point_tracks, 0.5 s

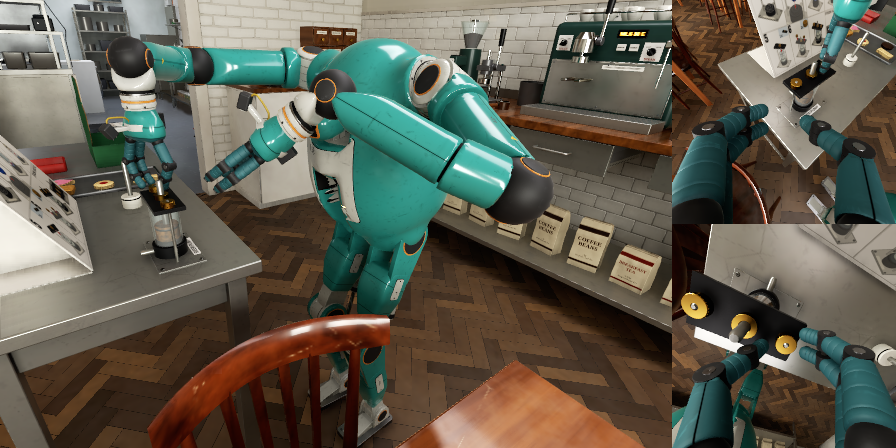R -375 -87 789, -3 90 44, -90 -21 38, 33, tips 0 -26 146, 12 25 147, -12 25 147. L -194 -83 657, -81 48 35, 12 -44 89, 34, tips 0 26 146, 12 -25 147, -12 -25 147. Base. Camera 1268, 3 -90 -43
0: (142.1, 121.8, 0.737)
1: (162.8, 183.0, 0.779)
2: (144.2, 178.6, 0.800)
3: (0.000, -0.026, 0.146)
4: (0.012, 0.025, 0.147)
5: (-0.012, 0.025, 0.147)
10: (274.7, 135.9, 0.615)
11: (227.9, 169.6, 0.681)
12: (215.6, 179.9, 0.632)
13: (0.000, 0.026, 0.146)
14: (0.012, -0.025, 0.147)
15: (-0.012, -0.025, 0.147)
base: (0.000, 0.000, 0.000)

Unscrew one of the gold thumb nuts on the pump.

0: (142.7, 124.6, 0.739)
1: (162.1, 185.3, 0.782)
2: (145.5, 181.3, 0.801)
3: (0.000, -0.021, 0.146)
4: (0.012, 0.020, 0.147)
5: (-0.012, 0.020, 0.147)
10: (274.7, 135.9, 0.615)
11: (227.9, 169.6, 0.681)
12: (215.7, 179.9, 0.633)
